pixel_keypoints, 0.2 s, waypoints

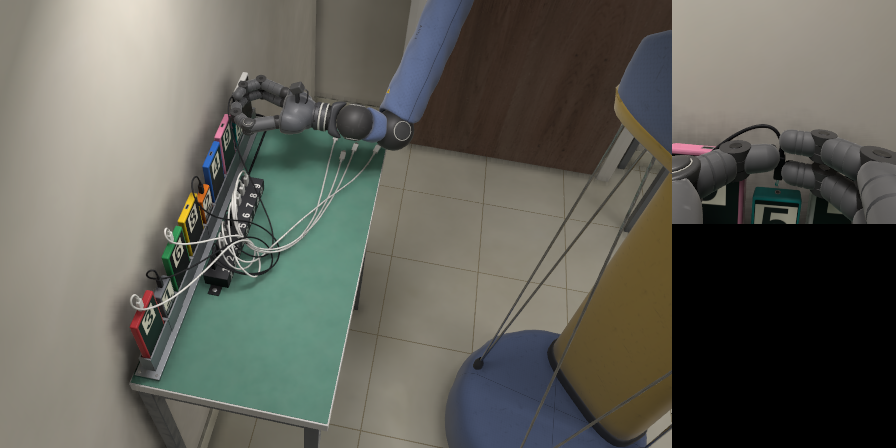R -219 -262 1355, -98 -18 7, 19 -79 58, 0, tips 0 -16 158, 15 5 160, -15 9 161. Base. Camera 1889, 4 -61 -79

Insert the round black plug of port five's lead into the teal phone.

R452330500396319501398313499t500505498i500496498m500495498 B500500500
